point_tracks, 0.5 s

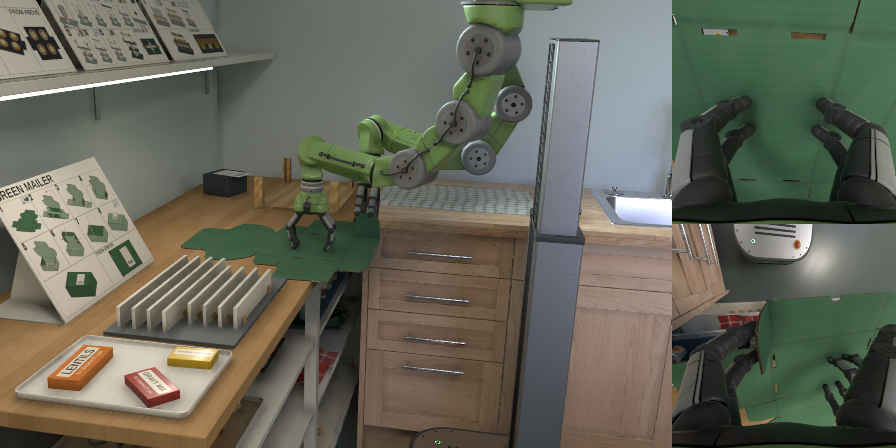R 91 -16 2074, -6 100 2, -15 1 -99, 121, tips 18 -34 147, 18 103 129, -18 104 128, -18 -34 147. L -68 55 1979, -2 96 26, -99 -6 14, 70, tips 18 43 146, 18 -44 146, -18 -43 146, -18 42 146. Base. Camera 1477, 2 -96 -27
0: (369.2, 175.7, 2.072)
1: (369.1, 217.3, 2.144)
2: (363.8, 217.4, 2.004)
3: (0.018, -0.034, 0.147)
4: (0.018, 0.103, 0.129)
5: (-0.018, 0.104, 0.128)
6: (-0.018, -0.034, 0.147)
10: (310.8, 200.4, 1.947)
11: (294.1, 241.8, 1.985)
12: (326.5, 244.0, 1.972)
13: (0.018, 0.043, 0.146)
14: (0.018, -0.044, 0.146)
15: (-0.018, -0.043, 0.146)
16: (-0.018, 0.042, 0.146)
base: (0.000, 0.000, 0.000)

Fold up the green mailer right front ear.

0: (365.7, 191.0, 2.017)
1: (365.7, 233.3, 2.088)
2: (360.1, 234.2, 1.949)
3: (0.018, -0.033, 0.147)
4: (0.018, 0.104, 0.128)
5: (-0.018, 0.104, 0.129)
6: (-0.018, -0.033, 0.147)
10: (311.3, 202.2, 1.948)
11: (294.8, 243.6, 1.985)
12: (326.6, 245.8, 1.973)
14: (0.018, -0.042, 0.146)
15: (-0.018, -0.043, 0.147)
16: (-0.018, 0.043, 0.147)
